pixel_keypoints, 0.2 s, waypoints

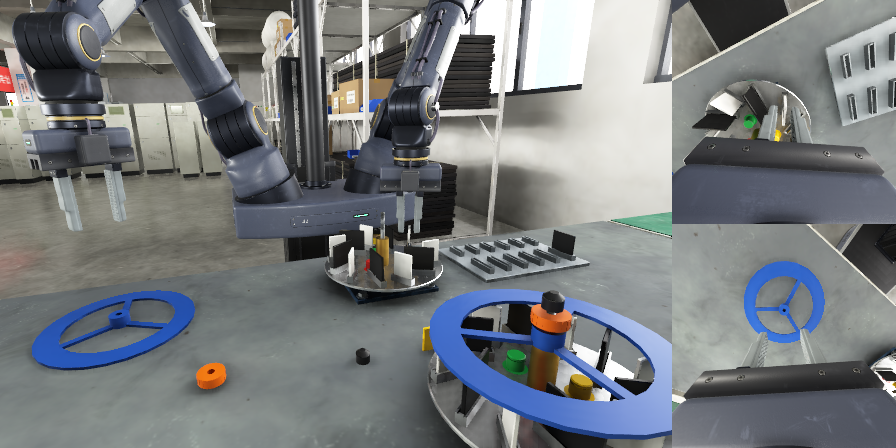R -337 -10 517, 3 96 28, 59 -24 77, 46. L 145 4 725, 3 96 28, 98 3 -21, 19. Base. Camera 296, -3 -96 -28

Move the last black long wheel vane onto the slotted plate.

L577396493585488493566487493 B500500500
